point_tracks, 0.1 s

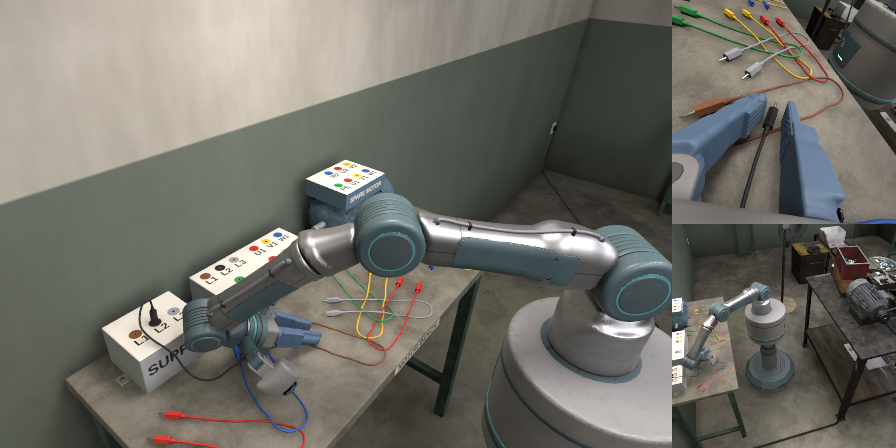R -50 242 975, 76 24 60, 46 46 -76, 23. Base. Camera 731, 4 -86 -52
0: (263.8, 330.8, 0.903)
1: (307.8, 329.8, 0.992)
2: (316.1, 342.7, 0.959)
base: (0.000, 0.000, 0.000)

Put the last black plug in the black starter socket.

0: (261.8, 330.1, 0.906)
1: (305.7, 329.1, 0.994)
2: (314.0, 341.9, 0.962)
